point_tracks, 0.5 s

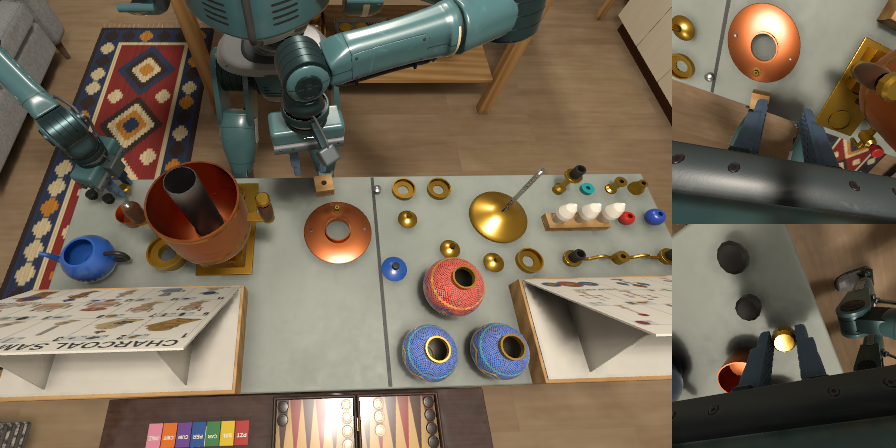R -509 -88 845, -2 43 90, 20 -88 43, 24. L -48 -104 638, -2 44 90, -98 16 -10, 35. Base. Camera 770, 2 -44 -90
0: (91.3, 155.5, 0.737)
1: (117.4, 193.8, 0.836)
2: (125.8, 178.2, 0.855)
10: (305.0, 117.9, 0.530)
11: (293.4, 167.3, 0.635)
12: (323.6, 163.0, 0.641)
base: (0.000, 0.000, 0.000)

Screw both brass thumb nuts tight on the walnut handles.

0: (61.8, 128.2, 0.630)
1: (101.8, 170.6, 0.734)
2: (99.8, 163.4, 0.742)
10: (273.1, 121.1, 0.490)
11: (272.5, 182.2, 0.587)
12: (293.5, 160.6, 0.607)
